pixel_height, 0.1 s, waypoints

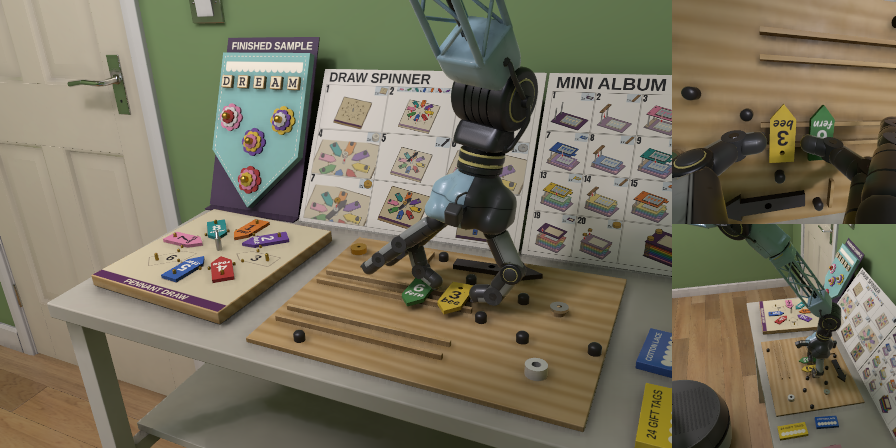R 129 468 796, -20 98 -8, -85 -13 51, 40, tips 0 -33 158, 30 122 159, 0 30 161, -30 118 163. Camera 495, -3 40 92, 100 8 0

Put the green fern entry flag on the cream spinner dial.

R454283039t500499500i500501499m500500500r500505496
